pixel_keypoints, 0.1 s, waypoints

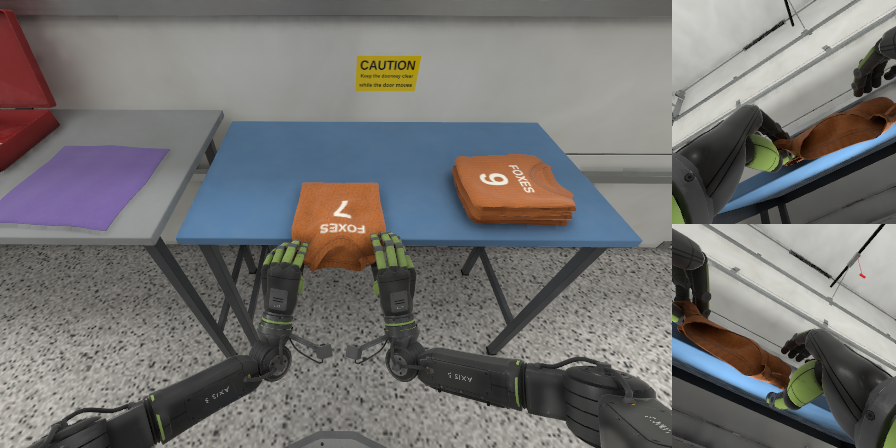R 85 59 652, -19 -68 71, 0 -72 -69, 67, tips 15 5 124, 21 88 125, 4 88 125, -12 89 122, -27 85 110. L -72 53 641, 19 -68 71, -2 72 69, 1, tips 16 -35 125, 21 -52 126, 6 -51 126, -12 -47 122, -28 -48 109. Base. Head 0 47. Camera 1271, 0 -68 -73

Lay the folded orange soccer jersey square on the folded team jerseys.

R557607485537552479540518494t500507500i500491500m500491500r500491500l499501499 L448606502466538497465531504t504460478i498524488m499513492r500500500l500500500 B500500500 E495501
